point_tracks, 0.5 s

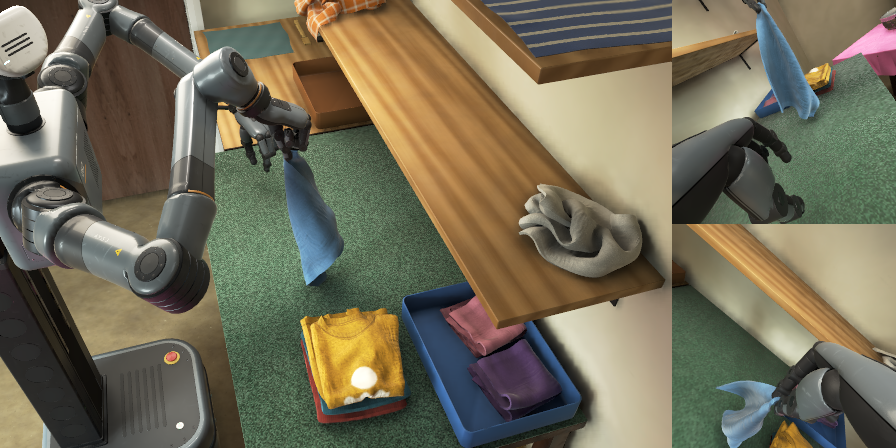R -88 -138 1186, 2 74 67, 95 -21 21, 0, tips 14 43 124, 24 54 126, 6 45 64, -14 43 57. L -186 -155 1542, 11 85 51, -73 -28 63, 27, tips 17 -17 124, 26 -76 125, 6 -44 75, -13 -40 66. Base. Camera 1070, -2 -73 -68
0: (284.6, 96.2, 1.106)
1: (284.1, 152.1, 1.184)
2: (294.2, 150.1, 1.188)
3: (0.014, 0.043, 0.124)
4: (0.024, 0.054, 0.126)
5: (0.006, 0.045, 0.064)
6: (-0.014, 0.043, 0.057)
10: (251.7, 115.8, 1.481)
11: (254.4, 159.0, 1.557)
12: (266.5, 163.0, 1.527)
13: (0.017, -0.017, 0.124)
14: (0.026, -0.076, 0.125)
15: (0.006, -0.044, 0.075)
16: (-0.013, -0.040, 0.066)
base: (0.000, 0.000, 0.000)

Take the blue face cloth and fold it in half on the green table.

0: (285.2, 101.8, 1.113)
1: (284.4, 156.7, 1.192)
2: (294.5, 154.8, 1.196)
3: (0.018, 0.061, 0.118)
4: (0.022, 0.034, 0.118)
10: (251.6, 115.8, 1.481)
11: (254.3, 159.0, 1.557)
12: (266.5, 163.0, 1.527)
15: (0.006, -0.044, 0.074)
16: (-0.013, -0.039, 0.067)
